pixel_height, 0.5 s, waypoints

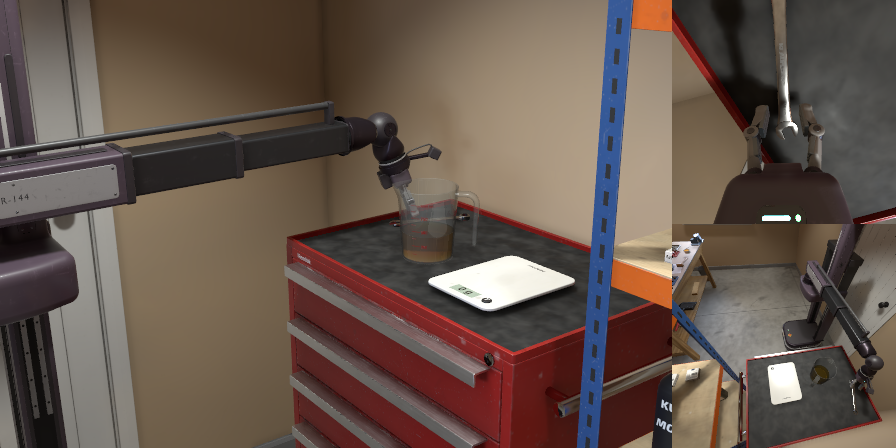R 153 580 1844, 34 94 6, 17 0 -99, 34. Camera 614, -1 31 95, 100 3 0

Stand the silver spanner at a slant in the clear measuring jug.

R411218010500500500500
